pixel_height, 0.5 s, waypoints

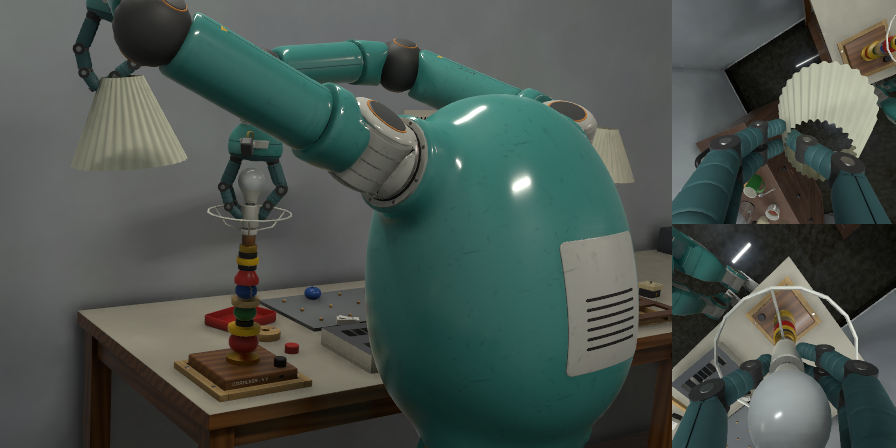R -121 309 1620, -1 100 0, -100 -1 6, 20, tips 0 -18 145, 12 20 146, -12 18 146. L -336 99 1445, -21 98 -3, 97 22 9, 0, tips 0 9 145, 12 -6 147, -12 -6 147. Base. Camera 601, 1 19 98, 100 -7 0

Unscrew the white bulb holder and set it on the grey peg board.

R250209293501363500485t500523489i500481493m500480492 L099080502t500492496i500505498m500505498 B500500500
